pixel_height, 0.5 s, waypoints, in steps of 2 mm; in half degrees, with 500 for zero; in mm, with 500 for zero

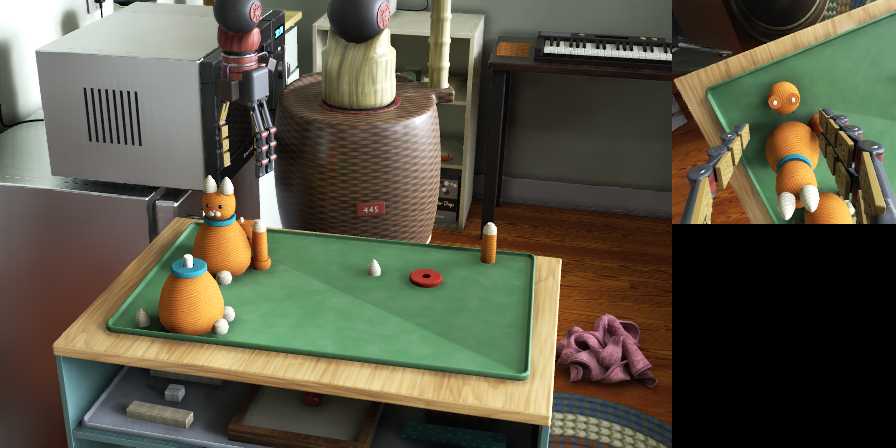R -167 628 1646, 0 100 -1, 86 -1 -51, 76. Camera 1628, 0 42 91, 100 0 0

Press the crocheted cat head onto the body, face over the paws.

R246198461501506500500
